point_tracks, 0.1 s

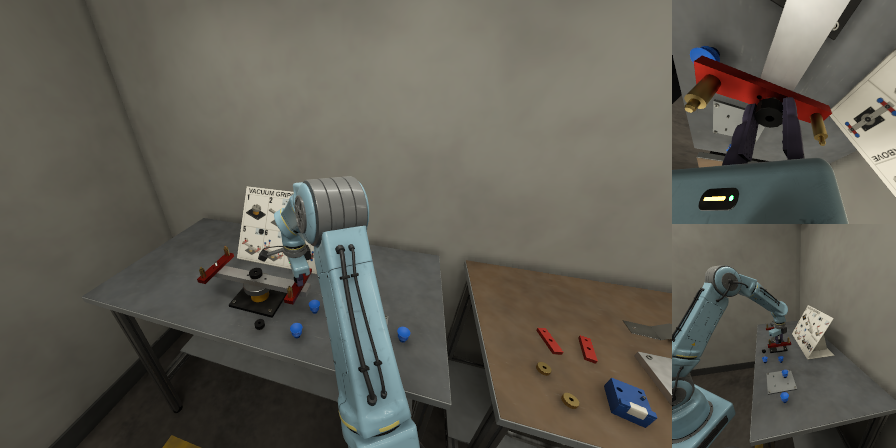R -119 158 804, 0 87 49, -36 -46 81, 28. Base. Camera 664, 0 -87 -50
0: (293.4, 241.7, 0.745)
1: (298.3, 279.1, 0.784)
2: (294.6, 269.4, 0.823)
base: (0.000, 0.000, 0.000)

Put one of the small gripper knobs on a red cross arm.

0: (295.6, 241.8, 0.746)
1: (297.9, 276.3, 0.797)
2: (299.6, 272.1, 0.814)
